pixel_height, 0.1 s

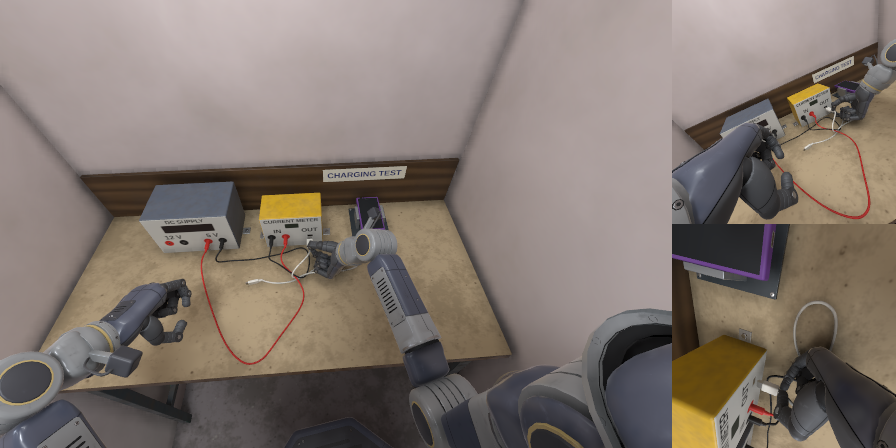R -72 631 449, -89 22 39, 24 97 2, 0, tips 18 37 108, 19 52 109, 6 45 63, -10 43 56, -22 41 51. L -272 515 220, 30 93 22, 3 23 -97, 11, tips 18 -29 106, 18 -65 108, 6 -44 74, -10 -40 66, -21 -39 60. Base. Camera 673, 0 76 65, 100 0 0

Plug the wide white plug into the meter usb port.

R308249041500500500501t502516490i503487490m500500500r500499500l500500500 L186314158500500500499t500501501i500500500m500500500r500500500l500500500 B500500500
